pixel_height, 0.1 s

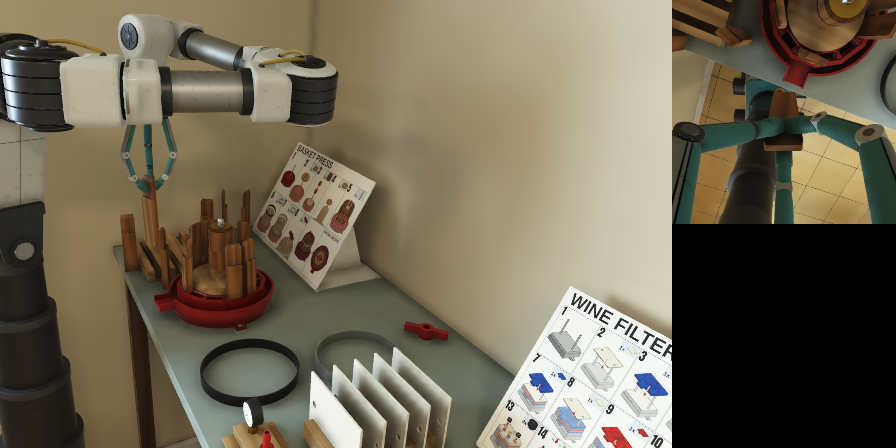R -357 379 1112, -2 100 -2, 36 -1 -93, 3, tips 0 -5 198, 4 2 199, -12 7 199. Base. Camera 674, 2 37 93, 100 -6 0

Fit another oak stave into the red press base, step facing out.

R169163346498491501498t500510496i486493493m516490494
